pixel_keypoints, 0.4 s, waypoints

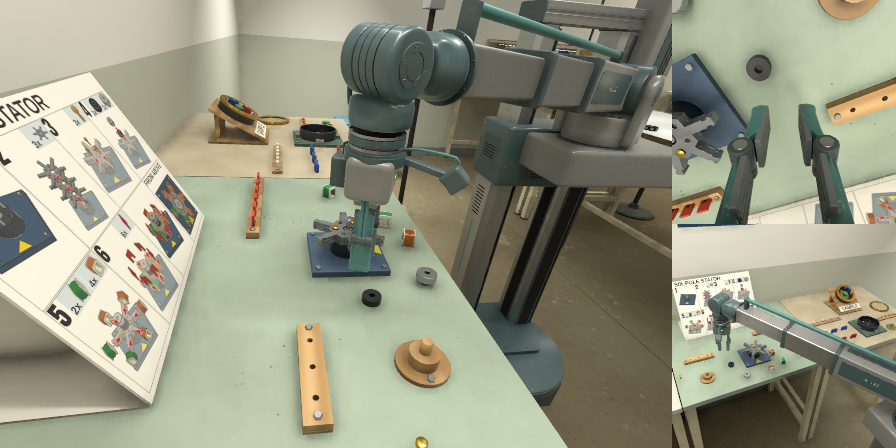R 35 36 479, -7 87 48, -26 45 -85, 24. Camera 1204, 7 -88 -47

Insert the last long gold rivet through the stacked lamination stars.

R595554182585689221560725220
